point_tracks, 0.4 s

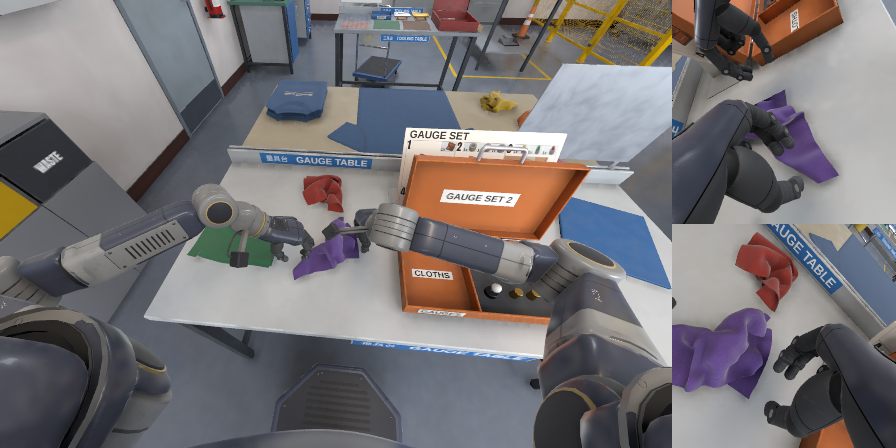R 69 45 614, 0 62 79, -8 -79 61, 32, tips 15 23 124, 24 70 126, 6 70 125, -10 41 66, -21 39 60. L -107 81 599, 0 61 79, -96 21 -17, 31, tips 15 -24 124, 23 -70 125, 6 -70 125, -10 -40 66, -21 -39 60. Base. Head 5 52. Camera 606, 0 -61 -79
0: (366.2, 209.9, 0.520)
1: (362.9, 248.6, 0.598)
2: (359.9, 232.1, 0.630)
3: (0.015, 0.023, 0.124)
4: (0.024, 0.070, 0.126)
5: (0.006, 0.070, 0.125)
6: (-0.010, 0.041, 0.066)
7: (-0.021, 0.039, 0.060)
10: (285.6, 226.6, 0.504)
11: (283.3, 257.0, 0.595)
12: (303.0, 252.4, 0.603)
13: (0.015, -0.024, 0.124)
14: (0.023, -0.070, 0.125)
15: (0.006, -0.070, 0.125)
16: (-0.010, -0.040, 0.066)
17: (-0.021, -0.039, 0.060)
base: (0.000, 0.000, 0.000)
head: (0.088, 0.908)

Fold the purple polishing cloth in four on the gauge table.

0: (365.7, 210.0, 0.519)
1: (362.7, 248.8, 0.598)
2: (359.7, 232.2, 0.630)
6: (-0.010, 0.041, 0.065)
10: (286.4, 227.0, 0.505)
11: (284.4, 257.1, 0.596)
12: (303.1, 252.8, 0.604)
13: (0.015, -0.027, 0.124)
14: (0.023, -0.068, 0.125)
15: (0.006, -0.068, 0.125)
17: (-0.021, -0.039, 0.059)
